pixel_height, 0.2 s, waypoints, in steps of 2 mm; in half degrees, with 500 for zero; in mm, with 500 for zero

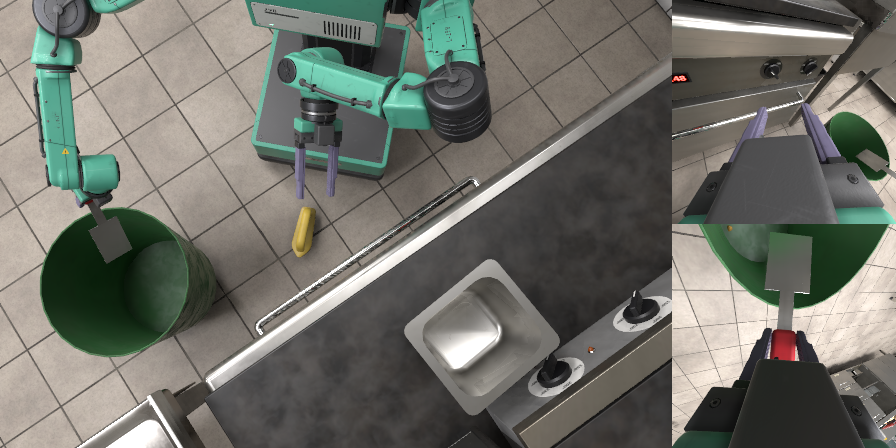R -557 1252 231, -46 89 -5, -72 -41 -56, 35. L -43 1063 209, -6 49 -87, -92 -37 -15, 50. Camera 1817, 0 99 14, 100 0 0

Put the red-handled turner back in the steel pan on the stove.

R090197283500500500490 L315190377
